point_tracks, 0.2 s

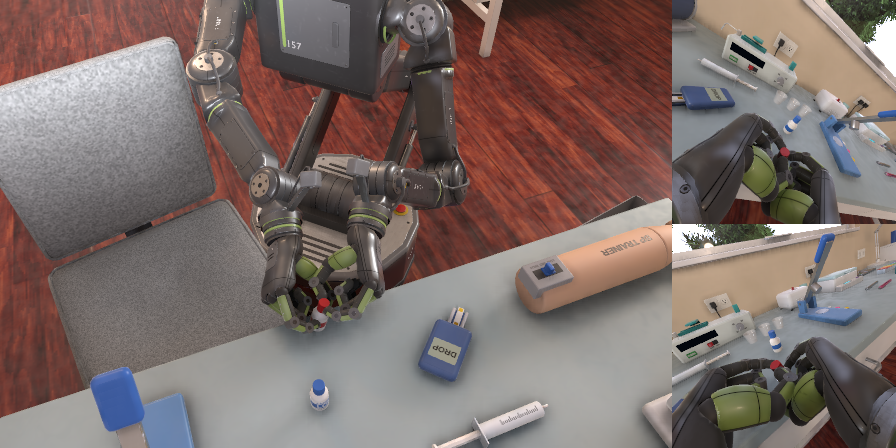R -16 142 804, 66 75 7, -53 52 -66, 8, tips 15 32 106, 18 64 110, 6 45 63, -10 43 56, -22 42 51. L -24 121 784, -76 65 -8, -60 -64 49, 3, tips 15 -35 104, 18 -60 111, 7 -45 63, -10 -43 56, -22 -42 51. Camera 720, -1 -65 -76
0: (269.2, 258.7, 0.796)
1: (328.9, 314.2, 0.814)
2: (318.5, 326.3, 0.795)
3: (0.015, 0.032, 0.106)
4: (0.018, 0.064, 0.110)
5: (0.006, 0.045, 0.063)
6: (-0.010, 0.043, 0.056)
7: (-0.022, 0.042, 0.051)
10: (381.6, 252.9, 0.794)
11: (313.7, 302.2, 0.790)
12: (322.9, 313.5, 0.779)
13: (0.015, -0.035, 0.104)
14: (0.018, -0.060, 0.111)
15: (0.007, -0.045, 0.063)
16: (-0.010, -0.043, 0.056)
17: (-0.022, -0.042, 0.051)

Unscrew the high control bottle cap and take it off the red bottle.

0: (267.3, 259.7, 0.798)
1: (325.0, 317.3, 0.812)
2: (317.3, 326.0, 0.799)
3: (0.021, 0.056, 0.092)
4: (0.024, 0.035, 0.087)
6: (-0.010, 0.044, 0.056)
7: (-0.021, 0.042, 0.051)
10: (379.2, 253.4, 0.796)
11: (313.1, 304.9, 0.790)
12: (321.5, 314.7, 0.781)
13: (0.023, -0.058, 0.095)
14: (0.026, -0.032, 0.082)
16: (-0.011, -0.043, 0.056)
17: (-0.022, -0.042, 0.052)
